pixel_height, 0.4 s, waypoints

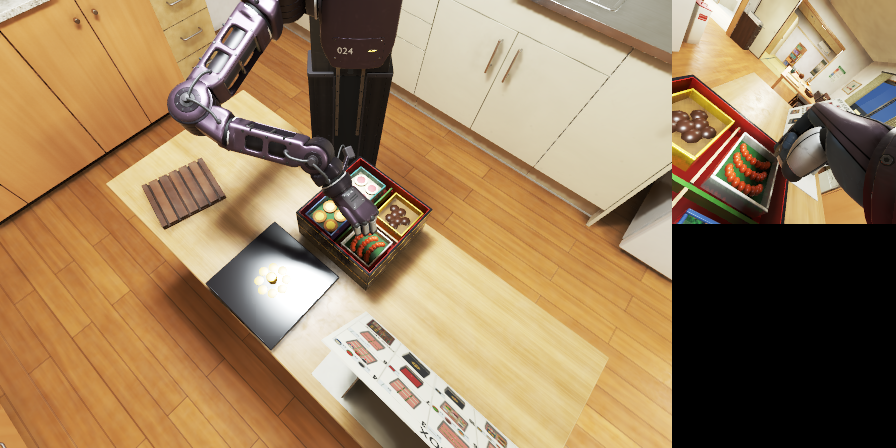R 82 708 359, 20 96 -19, 70 -27 -66, 0, tips 20 38 69, 14 41 105, 5 37 63, -9 34 56, -19 33 50. Base. Camera 879, 1 89 46, 100 -2 0

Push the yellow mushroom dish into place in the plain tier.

R379210154512500512500t500501500i500500500m500499499r500500500l500500500 B500500500
